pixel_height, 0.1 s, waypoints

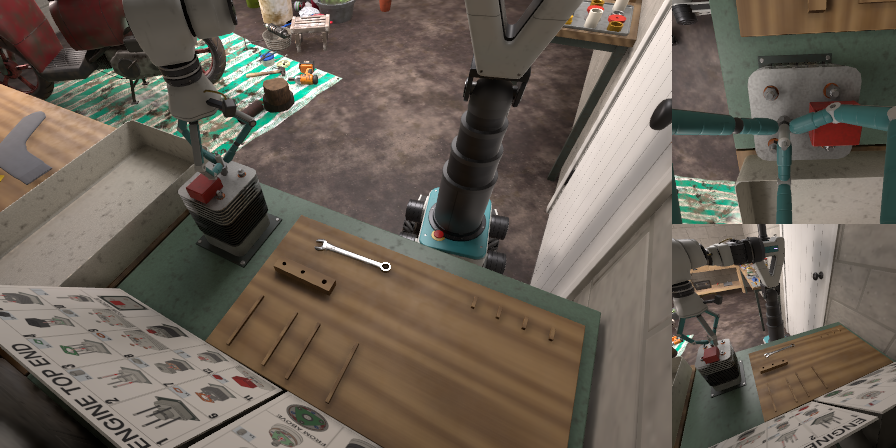R -257 492 539, 0 100 0, -88 0 -48, 13, tips 0 -13 167, 12 6 167, -11 7 168. Base. Camera 662, -6 78 62, 100 7 0

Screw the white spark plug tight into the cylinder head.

R224171170500425501499t500501500i499499500m501500500 B500500500
